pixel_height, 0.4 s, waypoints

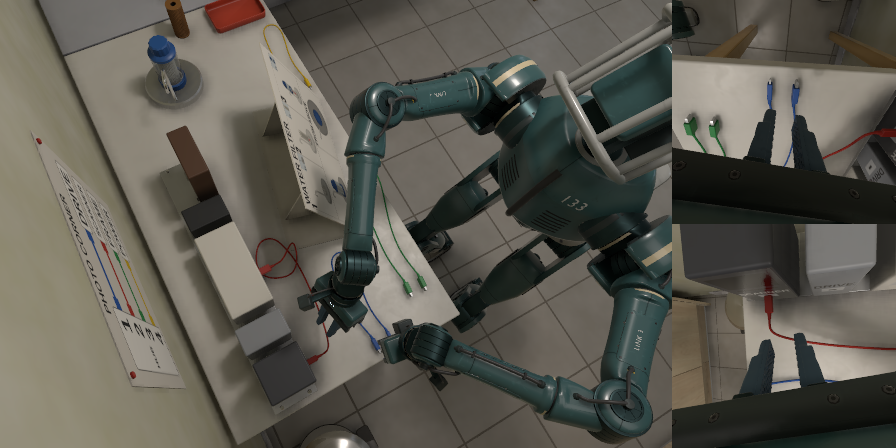R 53 1002 137, -20 91 -37, -62 17 76, 24. L 200 1037 109, -14 98 14, -93 -8 -35, 20. Base. Camera 1134, 7 94 34, 100 -7 0

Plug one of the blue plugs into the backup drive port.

R328325134497495495500 L394330080488481483500
